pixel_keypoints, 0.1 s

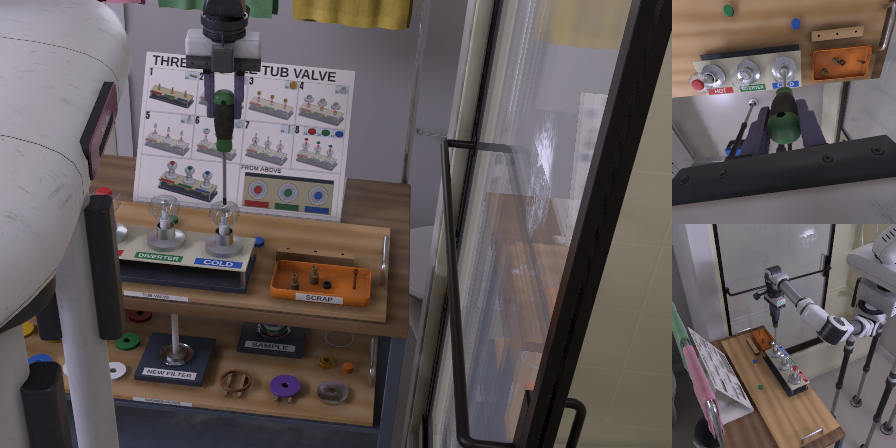R -175 -180 1304, -7 86 51, 100 4 8, 31. Base. Camera 1700, 7 -85 -52

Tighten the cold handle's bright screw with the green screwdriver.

R388217500376331493399325506 B500500500
